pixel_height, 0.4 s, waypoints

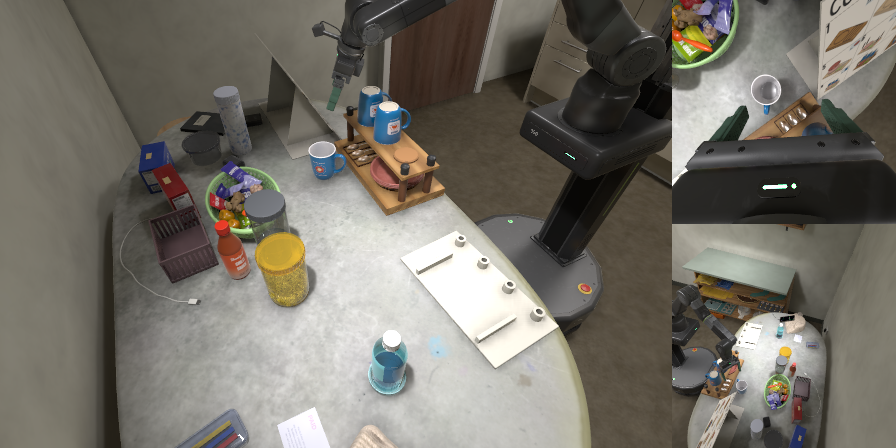R -29 493 952, -35 93 11, 13 -7 99, 106. Base. Camera 748, -4 73 68, 100 5 0

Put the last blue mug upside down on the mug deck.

R321143115483519460500 B500500500
